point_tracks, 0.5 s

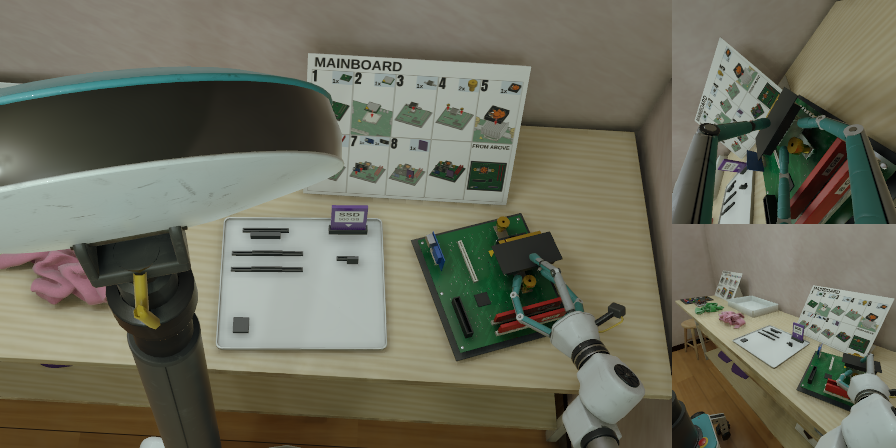R 369 88 1549, -27 -62 73, 7 75 66, 47, tips 0 -30 199, 26 15 199, -26 15 199. Base. Camera 1472, 3 -48 -88
0: (562.2, 315.0, 1.461)
1: (533.5, 256.9, 1.526)
2: (530.4, 282.4, 1.571)
3: (0.000, -0.030, 0.199)
4: (0.026, 0.015, 0.199)
5: (-0.026, 0.015, 0.199)
base: (0.000, 0.000, 0.000)

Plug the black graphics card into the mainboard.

0: (559.5, 310.1, 1.466)
1: (531.2, 252.5, 1.532)
2: (528.3, 278.0, 1.576)
3: (0.000, -0.029, 0.199)
4: (0.025, 0.014, 0.199)
5: (-0.025, 0.015, 0.199)
